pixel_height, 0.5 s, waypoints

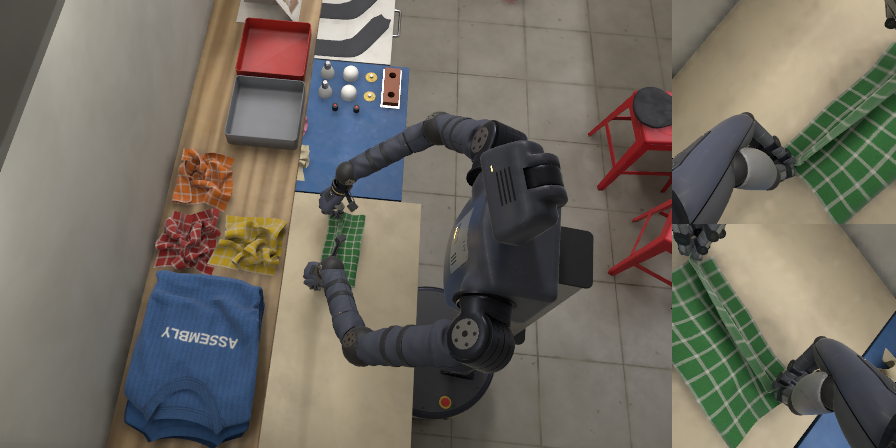R 34 1741 782, 35 93 0, -91 34 -25, 0, tips 13 42 124, 21 51 126, 4 51 126, -13 47 122, -28 49 109. L -9 1741 558, 35 94 -4, 87 -34 -35, 0, tips 14 -41 125, 20 -51 126, 3 -50 125, -12 -47 122, -28 -49 110. Base. Camera 1784, 1 92 39, 100 -1 0

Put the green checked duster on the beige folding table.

R337214039501500500500t505523490i499485494m501492496r500500500l500500500 L324277037499500499500t504475490i499516494m501505497r500499500 B500500500
